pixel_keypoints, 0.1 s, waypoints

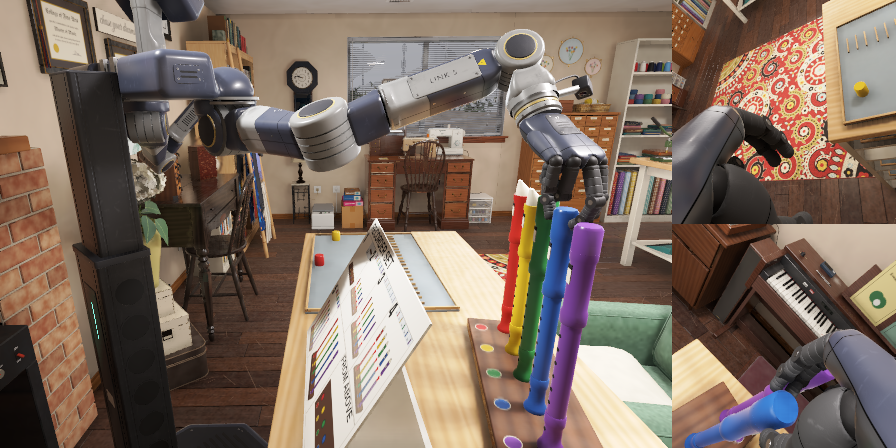R 317 -12 558, 2 96 29, 28 27 -92, 32, tips 14 21 124, 23 68 126, 7 69 125, -10 43 56, -22 42 51. L -298 -250 1428, 0 96 28, -90 13 -42, 50, tips 15 -15 124, 23 -79 126, 7 -79 125, -10 -41 66, -21 -39 59. Base. Camera 496, -1 -96 -29

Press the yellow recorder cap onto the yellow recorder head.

R742331491709458508752476474t501491500i500513499m500511500r500498505l500498504 L413340500406394502423392499t500500500i501499500r500500499l500499499 B500500500
